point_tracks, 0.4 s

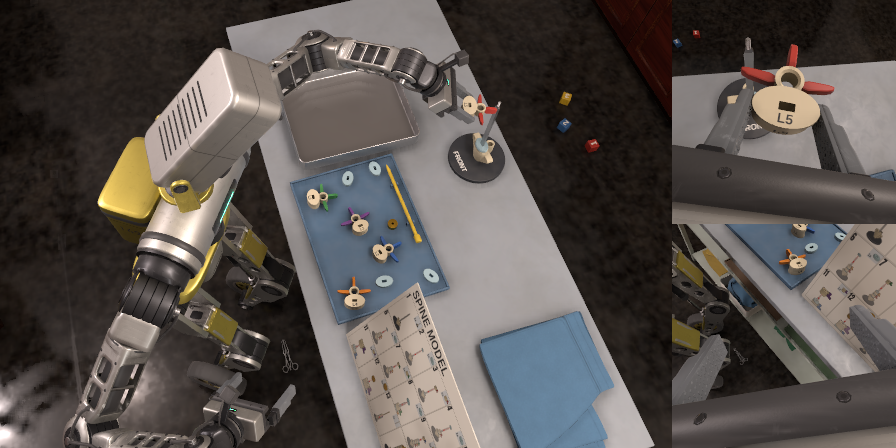R -143 317 1191, 40 -36 84, 92 10 -39, 110. L 309 -272 1426, 73 32 61, -4 90 -43, 53. Base. Camera 1477, 1 -42 -91
0: (228.6, 424.4, 1.090)
1: (233.8, 378.3, 1.216)
2: (291.5, 392.0, 1.166)
10: (434.5, 83.4, 1.353)
11: (467.5, 119.7, 1.411)
12: (465.9, 94.2, 1.441)
base: (0.000, 0.000, 0.000)

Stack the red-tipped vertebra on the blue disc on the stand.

0: (228.6, 424.5, 1.090)
1: (233.8, 378.3, 1.216)
2: (291.6, 392.0, 1.166)
10: (466.2, 70.5, 1.373)
11: (498.8, 96.6, 1.443)
12: (490.0, 75.7, 1.469)
